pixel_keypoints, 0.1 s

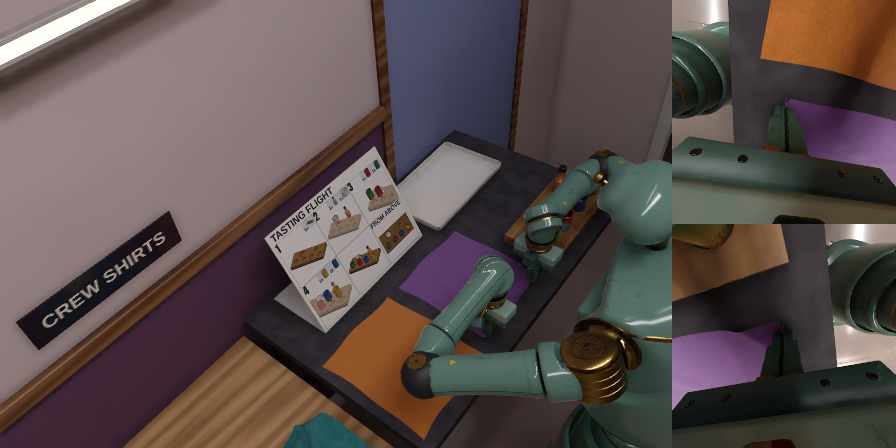R 514 136 1589, 11 70 70, 72 43 -55, 2. L 373 258 1489, 13 71 69, -70 -43 57, 2. Base. Camera 1276, -12 -71 -69

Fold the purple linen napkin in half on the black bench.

R699526498691570497696574499 L652606498647650497651654500 B500500500
